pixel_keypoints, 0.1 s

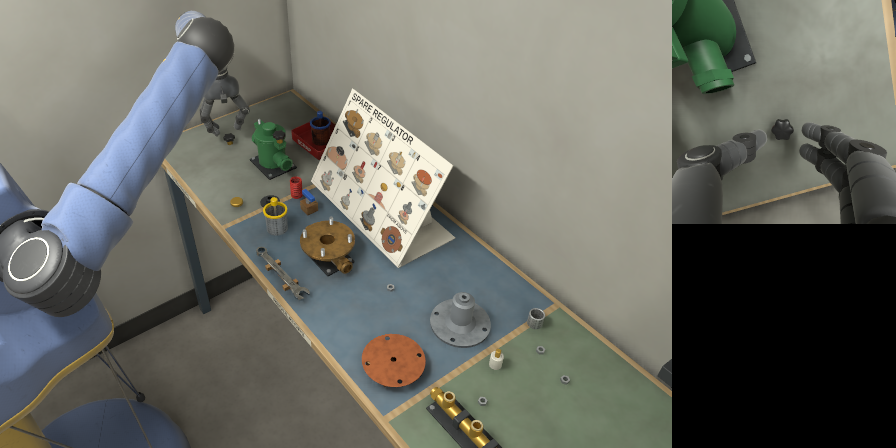R -340 -305 2044, 2 73 68, -97 17 -15, 44, tips 0 -34 177, 15 32 178, -15 32 178. Base. Camera 1233, -2 -73 -68

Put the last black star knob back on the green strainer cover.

R385303501399351500382354501t500500500i500500500m500500500 B500500500
